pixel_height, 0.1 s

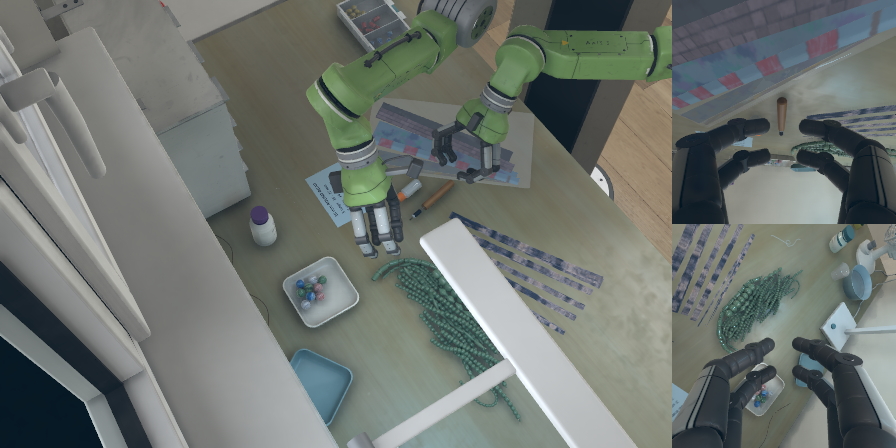R 31 1054 538, 25 83 -49, -18 -46 -87, 19, tips 18 -17 146, 18 17 147, -18 17 147, -18 -17 147. L 170 1201 761, -42 82 -39, 70 1 -72, 28, tips 18 22 131, 18 -22 131, -18 -22 131, -18 22 131. Camera 1259, -4 88 48, 100 4 0

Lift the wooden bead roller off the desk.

R386245204501497502501t500500500i500500500m500500500r500500500 L452171050500501499500t500501500i500500500m500500500r500500500
